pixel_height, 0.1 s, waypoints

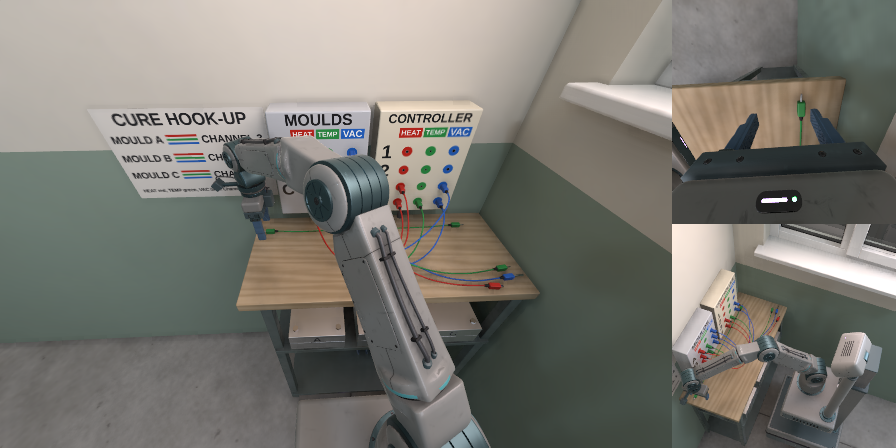R -211 482 549, 4 100 0, -8 1 100, 75. Base. Camera 539, 0 65 76, 100 0 0

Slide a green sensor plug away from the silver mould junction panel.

R266231034500500500510 B500500500
